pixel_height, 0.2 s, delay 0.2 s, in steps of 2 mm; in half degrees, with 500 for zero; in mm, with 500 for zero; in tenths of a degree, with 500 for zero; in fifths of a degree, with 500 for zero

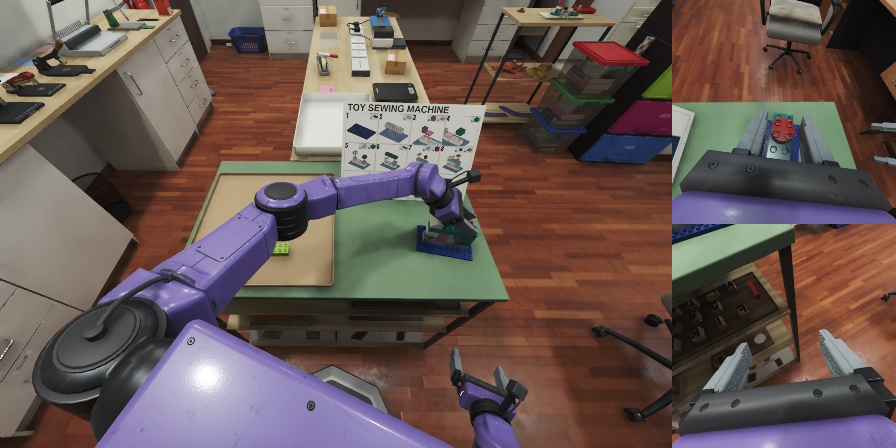R 351 714 88, 32 57 75, 92 0 -39, 94. L 361 545 400, 77 61 -17, -22 0 -98, 44. Base. Head 23 54. Camera 1433, 0 81 59, 100 0 0

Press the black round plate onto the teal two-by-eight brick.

R475363360 L452208467500479500496 B500500500
